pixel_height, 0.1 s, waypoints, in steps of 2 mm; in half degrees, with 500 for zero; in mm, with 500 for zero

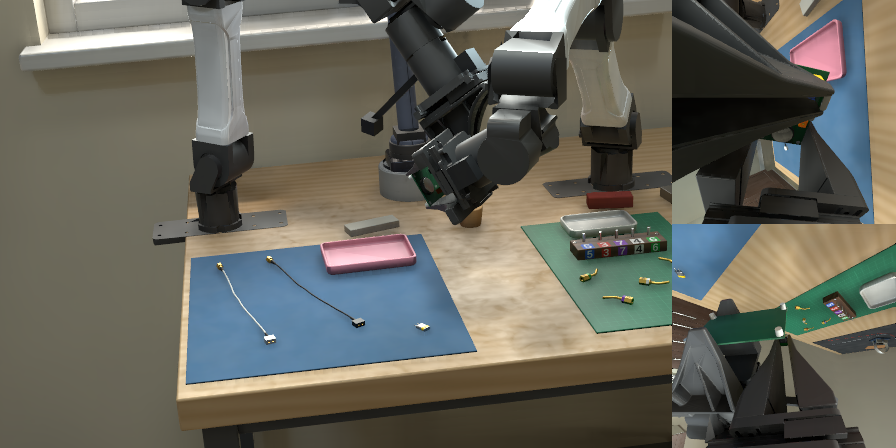R 129 454 1305, 49 79 -37, 47 12 88, 10. L 78 469 1274, -77 53 36, 46 85 -25, 45. Camera 1398, -3 37 93, 100 7 0

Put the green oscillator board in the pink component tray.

R462164471500500500497 L424186464500500500490
